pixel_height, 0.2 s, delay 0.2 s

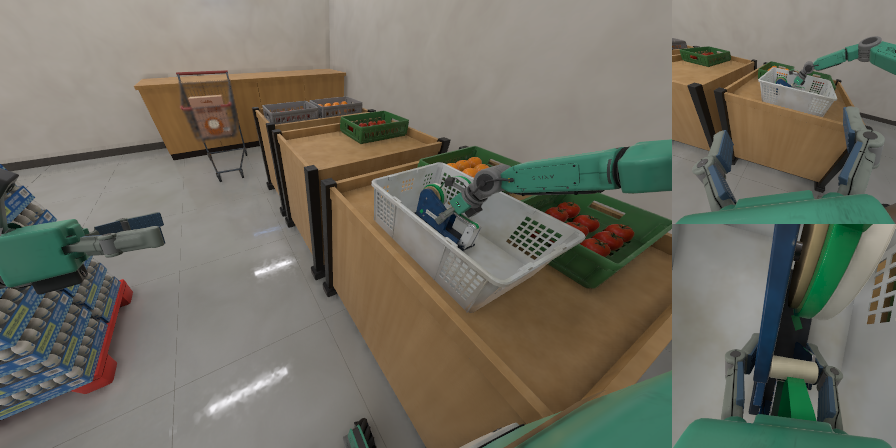R 388 493 624, -18 91 38, 90 -1 44, 49. L -248 206 244, 79 18 59, 61 -37 -70, 116. Base. Head -20 40. Camera 557, 0 64 77, 100 0 0

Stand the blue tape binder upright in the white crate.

R445216069500500501490 L162224351500500500500 B500500500
